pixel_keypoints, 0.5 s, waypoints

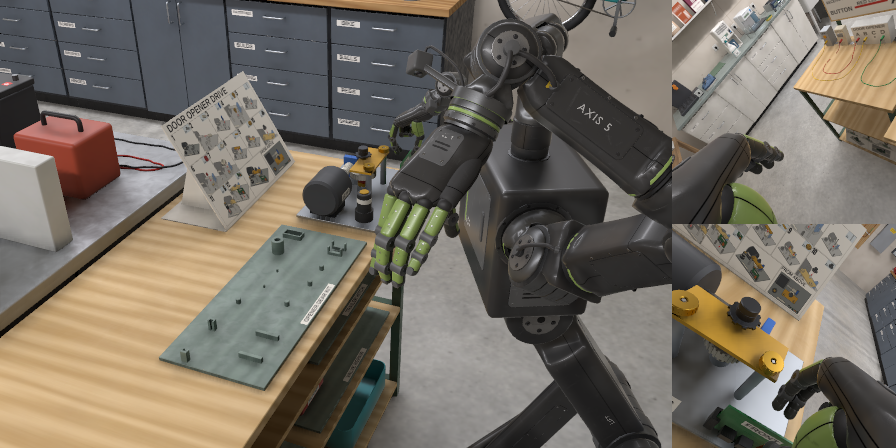R 191 -200 1971, -1 87 49, -91 -21 35, 28, tips 15 25 124, 24 69 125, 6 68 125, -10 41 63, -22 40 58. L 90 25 800, 1 86 50, 74 -35 58, 96, tips 15 12 123, 21 -106 124, 4 -106 125, -13 -107 122, -28 -104 102. Base. Camera 939, -1 -86 -51

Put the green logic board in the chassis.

R573275474580342474560338476t500499500i500501500m500501500r500499503l500499502 L585385500614506499543563500 B500500500
